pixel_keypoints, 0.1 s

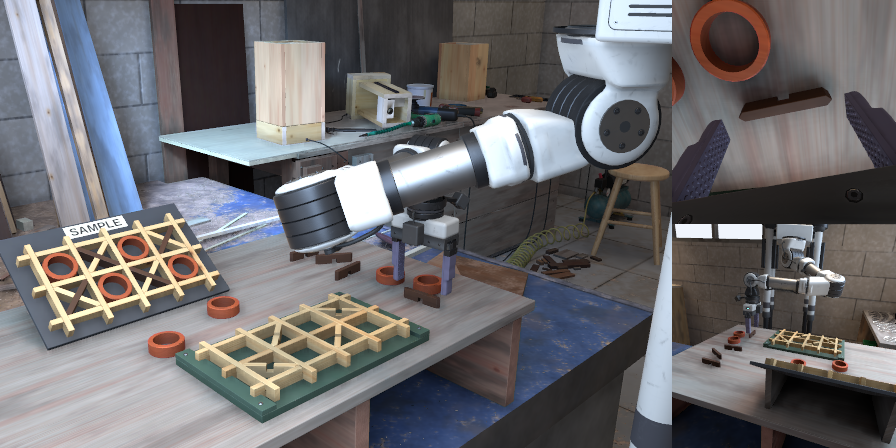R 152 99 1230, -1 95 30, 75 21 -62, 90. Base. Camera 515, 1 -95 -31

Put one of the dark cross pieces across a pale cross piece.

R588488502560572502611597502 B500500500
